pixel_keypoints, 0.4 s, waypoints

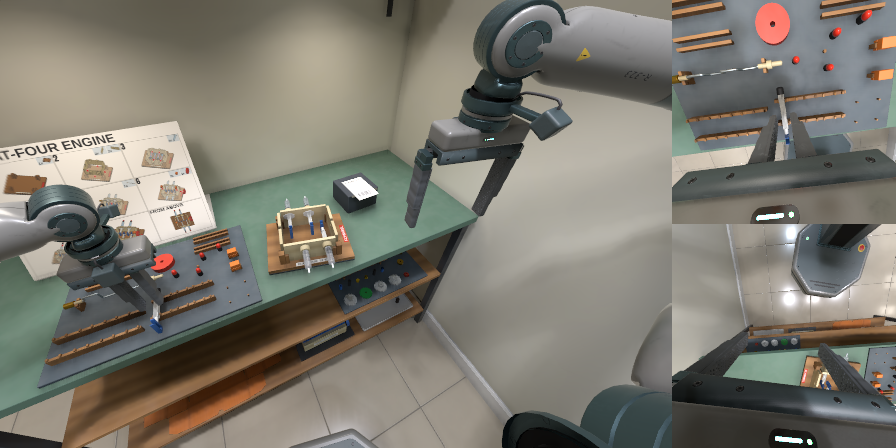R 201 -20 463, 0 73 68, -97 16 -17, 128. L -416 172 565, 0 73 68, 90 -30 32, 23. Base. Head -13 43. Camera 575, 0 -73 -68

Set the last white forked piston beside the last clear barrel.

R632392500 L291576537 B500500500
